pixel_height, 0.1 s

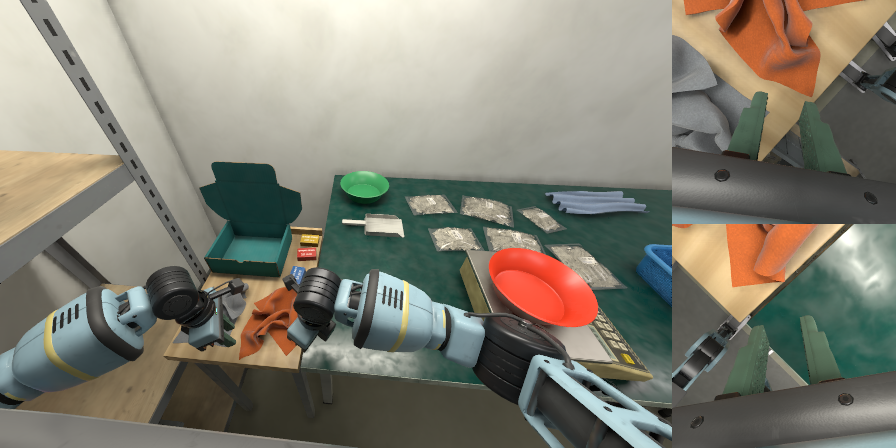R -59 577 251, -14 99 10, 56 0 83, 29. L -254 584 255, 17 98 7, 36 1 -93, 29. Base. Head 5 42. Camera 657, 0 67 74, 100 0 0

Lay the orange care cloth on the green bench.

R310334080500500500500 L229334071500501501500
